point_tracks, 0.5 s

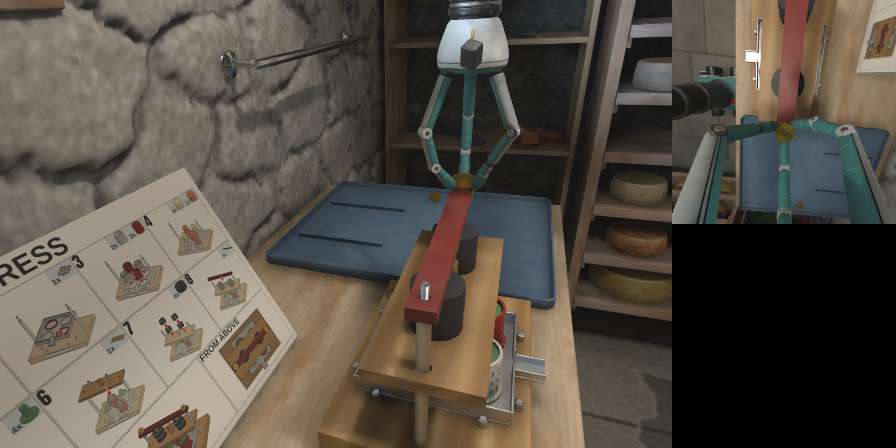R 176 -61 614, 7 90 43, -69 -27 67, 22, tips 0 -17 198, 16 9 198, -14 9 198. Base. Camera 453, -6 -90 -43
0: (468.7, 88.7, 0.562)
1: (477.0, 181.6, 0.600)
2: (449.9, 175.3, 0.628)
3: (0.000, -0.017, 0.198)
4: (0.016, 0.009, 0.198)
5: (-0.014, 0.009, 0.198)
base: (0.000, 0.000, 0.000)

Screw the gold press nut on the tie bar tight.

0: (468.4, 88.0, 0.561)
1: (467.1, 181.1, 0.601)
2: (457.8, 174.7, 0.625)
3: (0.000, 0.005, 0.190)
4: (-0.016, -0.005, 0.184)
5: (0.014, -0.008, 0.185)
